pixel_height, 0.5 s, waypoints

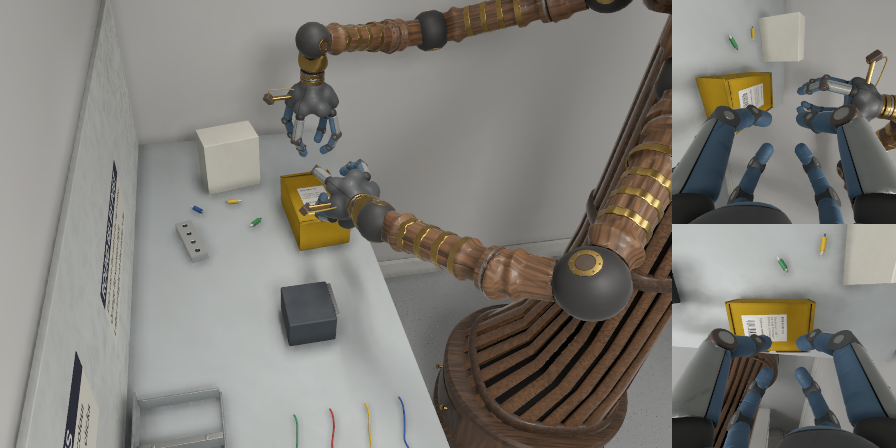R -23 857 1312, 0 100 0, 46 0 89, 55, tips 0 -38 179, 37 0 179, 0 37 179, -37 0 179. L 39 844 1120, -28 37 89, -75 -66 4, 55, tips 0 37 179, 37 0 178, 0 -37 179, -37 0 179. Base. Camera 1100, 3 65 76, 100 -5 0

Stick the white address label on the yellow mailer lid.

R315179155500500500500t500500500i500500500m500499500r500500500 L334184256500500500501t500500500i500500500m500500500r500500500 B500500500
